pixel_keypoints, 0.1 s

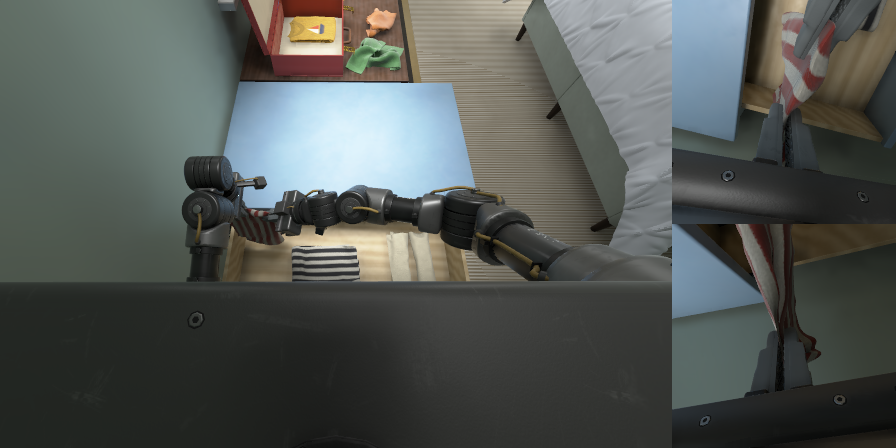R -192 -22 773, -81 6 59, -15 94 -31, 4. L -258 -36 761, 1 32 95, 0 95 -32, 5. Base. Head 0 66. Camera 1618, 0 -41 -91

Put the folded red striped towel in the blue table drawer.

R463478499433476500431492497 L390451500406488498407471502 B500500500
